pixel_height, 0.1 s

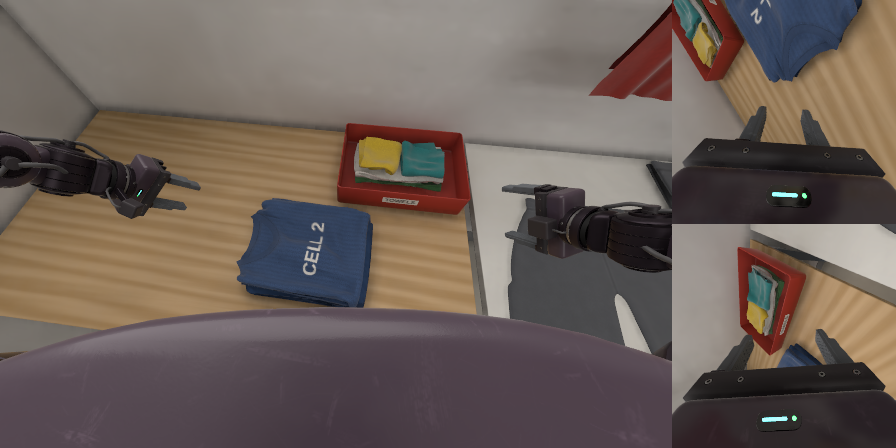R 362 470 276, -21 74 64, 23 67 -71, 90. L -337 498 336, 41 85 34, -65 53 -54, 50. Base. Head 0 62. Camera 747, 0 88 47, 100 0 0

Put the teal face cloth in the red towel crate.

done
